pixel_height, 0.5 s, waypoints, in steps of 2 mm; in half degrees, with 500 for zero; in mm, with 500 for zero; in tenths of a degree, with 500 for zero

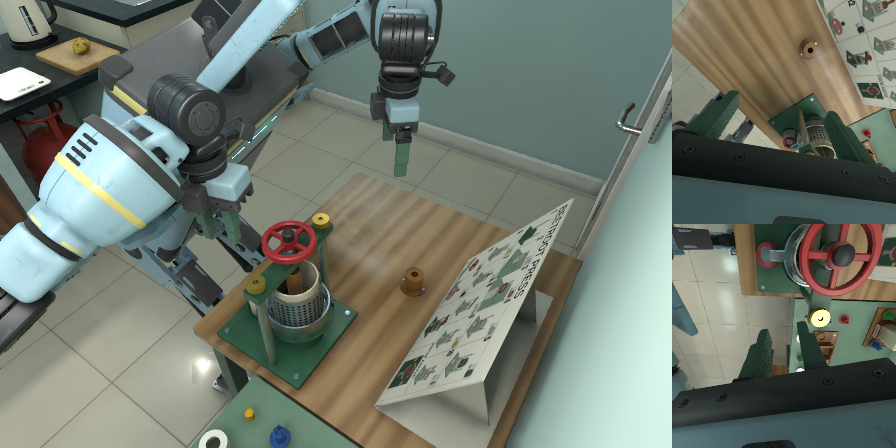R -185 490 496, 0 100 0, 94 0 -34, 32. L 93 496 703, -1 100 0, 11 0 -99, 102. Base. Camera 1578, -2 69 72, 100 3 0

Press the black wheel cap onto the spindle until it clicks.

done
